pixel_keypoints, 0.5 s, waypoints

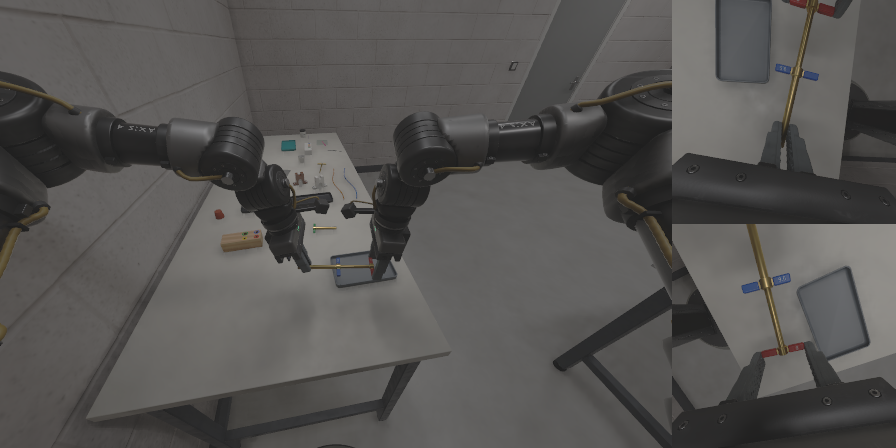R 92 94 522, -12 77 62, -1 -63 78, 53. L -70 94 519, 27 75 60, 1 62 -79, 9. Base. Camera 1376, 0 -78 -62

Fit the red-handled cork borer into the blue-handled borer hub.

R523499498514574506513544491 L448501500468564507469554494 B500500500
